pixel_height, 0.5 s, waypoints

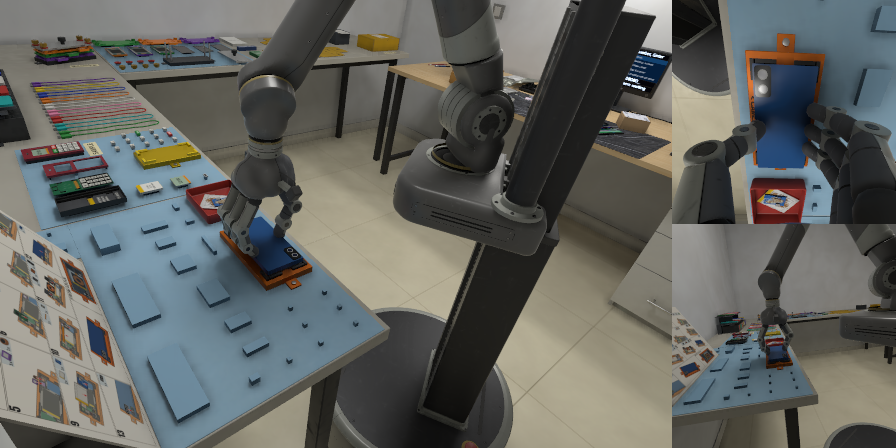R -95 482 656, -1 100 -1, -79 -2 -61, 52, tips 0 -37 176, 30 38 178, 0 38 178, -30 39 178. Base. Camera 534, 6 56 83, 99 -10 0

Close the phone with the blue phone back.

R262235046500500500515t500487500i500514501m500514501r500514501 B500500500
